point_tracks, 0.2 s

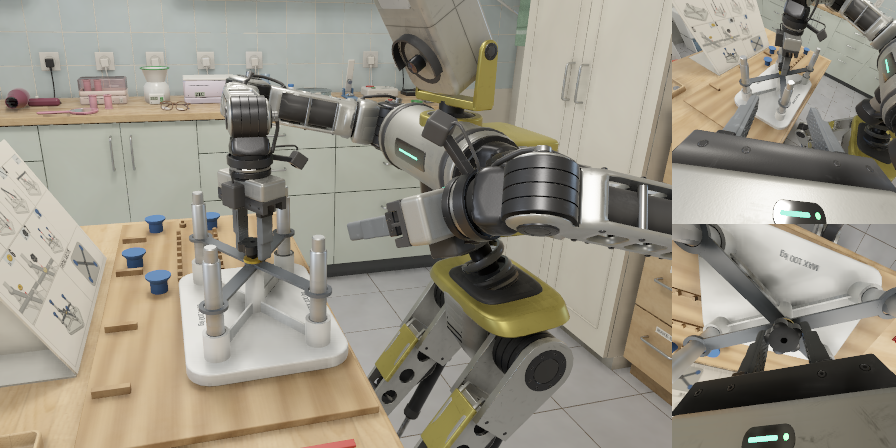R -133 36 920, -2 93 36, 73 26 -63, 45. L 55 -1 663, -58 12 80, 78 -21 60, 68. Base. Camera 507, 2 -94 -35
0: (249.6, 173.6, 0.877)
1: (239.6, 240.0, 0.941)
2: (265.3, 251.5, 0.900)
10: (461.5, 207.5, 0.567)
11: (409.0, 214.4, 0.689)
12: (353.8, 230.3, 0.637)
base: (0.000, 0.000, 0.000)

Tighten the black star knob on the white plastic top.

0: (249.6, 173.5, 0.877)
1: (245.5, 239.7, 0.942)
2: (259.0, 251.7, 0.898)
